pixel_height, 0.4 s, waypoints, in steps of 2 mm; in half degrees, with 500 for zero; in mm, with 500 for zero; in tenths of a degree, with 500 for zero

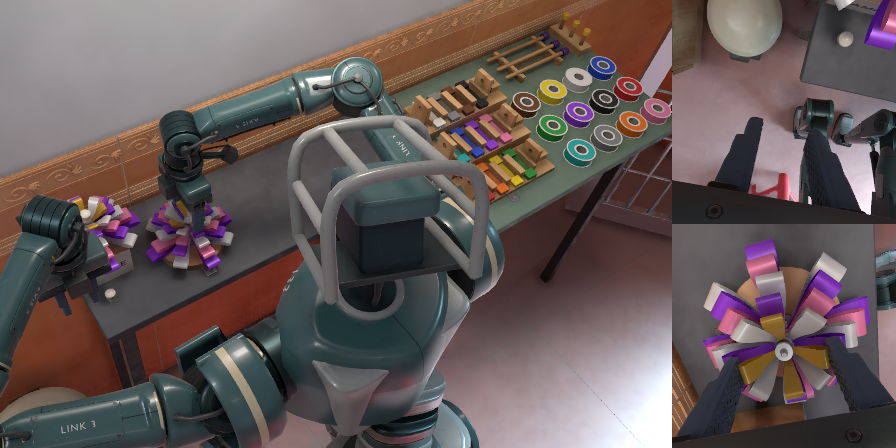R -164 1063 818, 0 100 0, 59 0 -81, 66. L -299 994 575, 0 100 1, 82 0 57, 35. Base. Camera 1943, 9 79 60, 99 -11 0

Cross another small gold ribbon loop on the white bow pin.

R187211440500500500499 L081298472502500501500 B500500500
